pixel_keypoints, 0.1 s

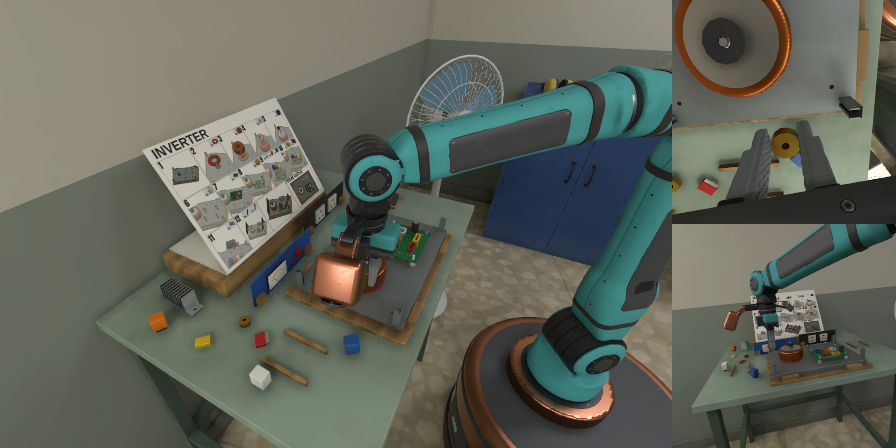R 52 99 631, 1 82 57, 93 21 -31, 24. Base. Camera 1385, -1 -82 -58

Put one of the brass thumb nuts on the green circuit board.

R556470573543543562559547571 B500500500
